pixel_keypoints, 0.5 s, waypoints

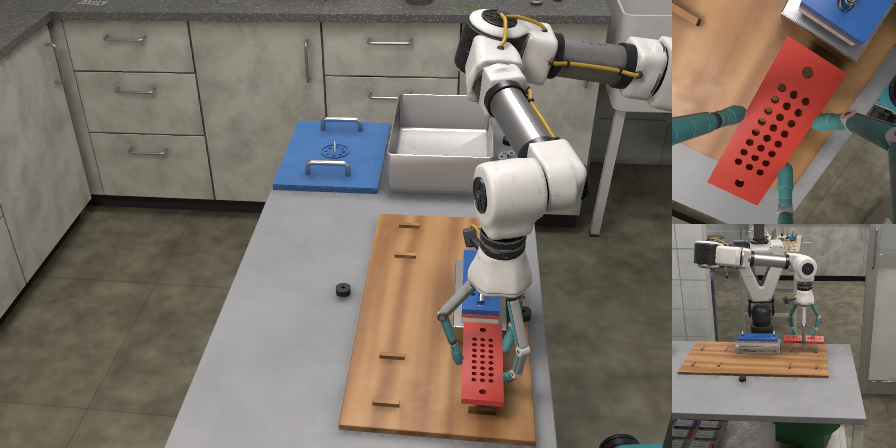R 229 199 1157, 5 83 56, 99 4 -15, 64, tips 0 -47 199, 28 19 198, -29 19 199. Camera 889, -4 -83 -56

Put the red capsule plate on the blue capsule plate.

R662540499632637498679641500t500516498i495484497m502489498
